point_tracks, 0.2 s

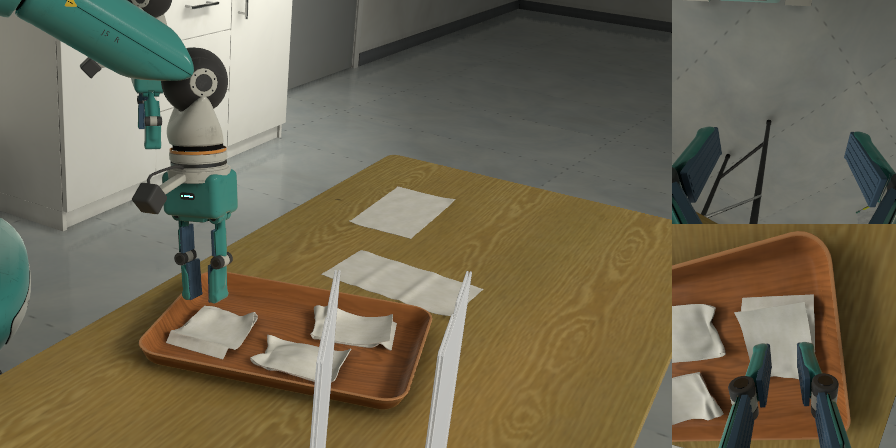R -150 71 1065, 2 98 22, -91 -8 40, 22. L -306 -140 1526, -8 92 38, -28 -39 88, 96. Camera 1280, 7 -92 -38
0: (198.8, 181.8, 1.039)
1: (219.5, 287.0, 1.057)
2: (188.3, 283.3, 1.074)
10: (148.1, 65.4, 1.480)
11: (144.6, 127.0, 1.577)
12: (152.1, 148.8, 1.475)

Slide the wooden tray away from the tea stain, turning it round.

0: (197.4, 175.8, 1.072)
1: (214.7, 280.1, 1.073)
2: (184.2, 278.3, 1.090)
10: (148.2, 65.5, 1.480)
11: (144.7, 127.1, 1.577)
12: (152.2, 148.9, 1.475)
